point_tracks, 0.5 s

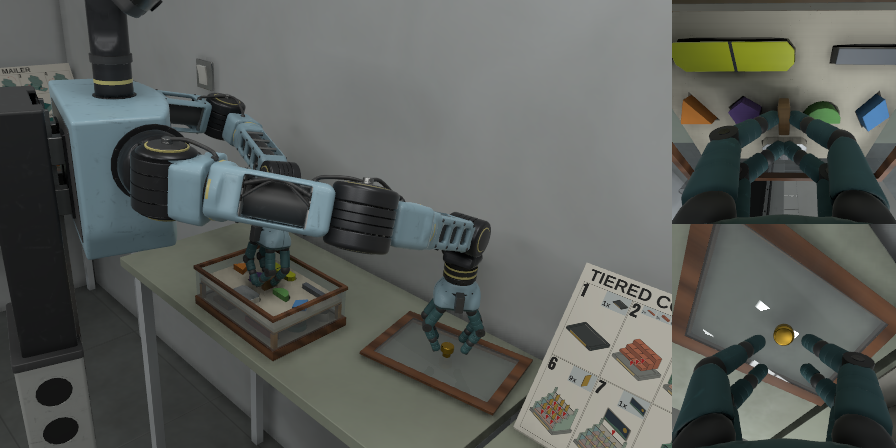R 215 220 1136, -5 91 40, 99 8 -7, 37, tips 18 -27 131, 19 26 131, -19 27 131, -19 -27 131. L -150 116 1255, -18 94 29, 68 33 -66, 6, tips 19 11 130, 19 -11 130, -19 -5 128, -19 5 128. Base. Camera 704, 4 -92 -40
0: (457.3, 283.7, 1.088)
1: (433.9, 337.7, 1.138)
2: (464.1, 340.7, 1.134)
3: (0.018, -0.027, 0.131)
4: (0.019, 0.026, 0.131)
5: (-0.019, 0.027, 0.131)
6: (-0.019, -0.027, 0.131)
10: (271.4, 224.4, 1.220)
11: (266.8, 280.9, 1.247)
12: (259.4, 276.0, 1.264)
13: (0.019, 0.011, 0.130)
14: (0.019, -0.011, 0.130)
15: (-0.019, -0.005, 0.128)
16: (-0.019, 0.005, 0.128)
base: (0.000, 0.000, 0.000)

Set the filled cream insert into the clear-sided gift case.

0: (457.1, 283.6, 1.087)
1: (433.8, 337.7, 1.138)
2: (464.0, 340.6, 1.133)
10: (270.9, 225.4, 1.221)
11: (267.2, 282.3, 1.246)
12: (258.3, 276.5, 1.267)
13: (0.019, 0.014, 0.131)
14: (0.019, -0.015, 0.130)
15: (-0.019, -0.009, 0.129)
16: (-0.019, 0.009, 0.129)
